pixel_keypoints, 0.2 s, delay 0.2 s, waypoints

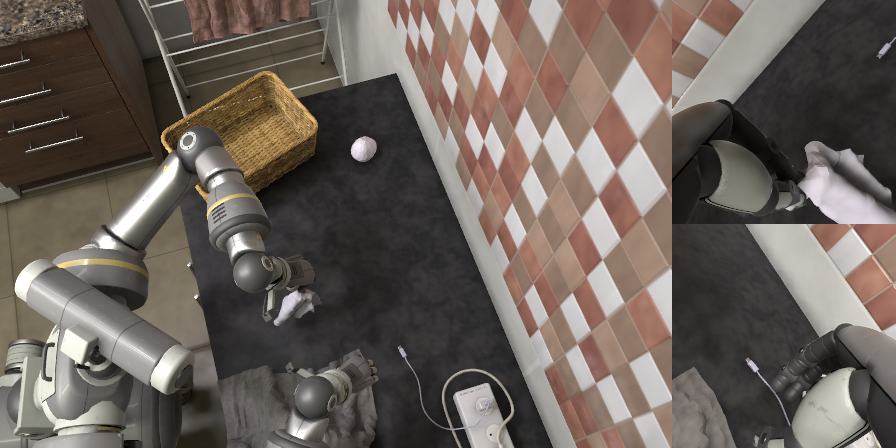R 33 312 1345, 2 42 91, 76 -60 26, 28, tips 12 19 104, 17 60 106, 3 60 105, -10 61 102, -23 62 92. L -79 133 1386, -13 35 93, -93 29 -24, 0, tips 11 -32 106, 18 -41 105, 4 -40 106, -11 -38 103, -23 -40 92. Camera 1529, -2 -42 -91

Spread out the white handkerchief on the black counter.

R515704500506737500524714500t500500500i500499499m500500500r500500500l500500500 L474563508453577506462575508t504476491i498512495m500506497r500499500l500500500
